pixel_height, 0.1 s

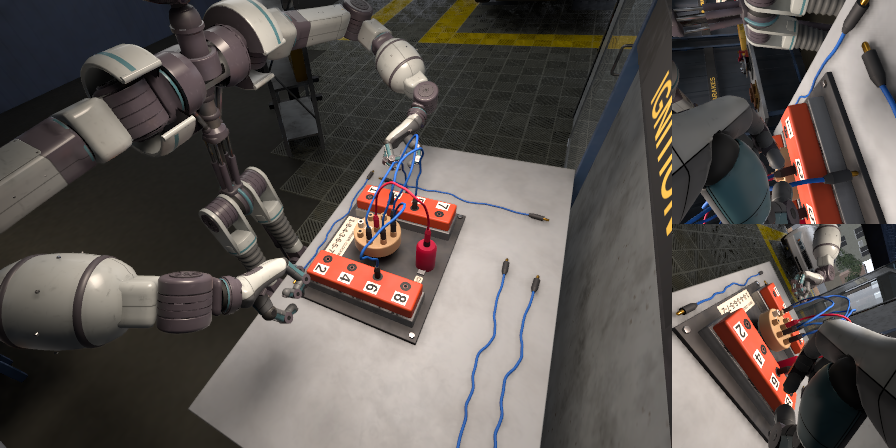R -159 615 388, 51 86 -8, 39 -15 91, 6, tips 24 39 133, 26 77 135, 8 54 93. L 135 676 902, 11 51 -85, 99 -3 11, 7, tips 24 -39 133, 26 -78 135, 9 -54 93. Base. Camera 807, -10 70 70, 99 14 0

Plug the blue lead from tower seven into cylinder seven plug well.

R300302192500500500499t500500500i500500500m500500500 L404169125497502499501t500500500i500500500m500500500
